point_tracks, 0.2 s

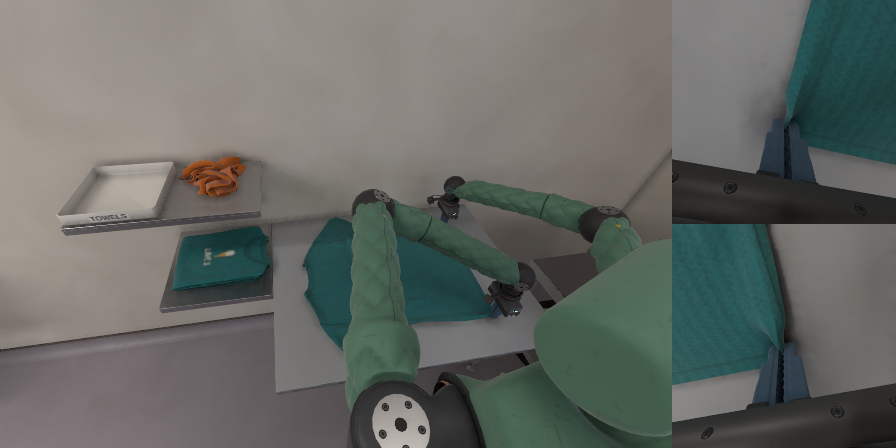R 490 0 1419, -1 74 67, -15 -66 73, 3. L 552 313 1079, -2 74 67, -15 -67 73, 3. Base. Camera 966, 2 -74 -67
0: (448.5, 202.3, 1.339)
1: (442.7, 224.6, 1.411)
2: (440.7, 221.2, 1.428)
10: (506.6, 292.7, 0.998)
11: (491.5, 310.0, 1.087)
12: (494.9, 315.7, 1.070)
base: (0.000, 0.000, 0.000)

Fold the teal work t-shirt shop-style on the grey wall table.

0: (448.5, 202.3, 1.339)
1: (442.6, 224.4, 1.411)
2: (440.8, 221.3, 1.427)
10: (506.7, 292.6, 0.998)
11: (490.5, 308.1, 1.092)
12: (496.2, 317.6, 1.064)
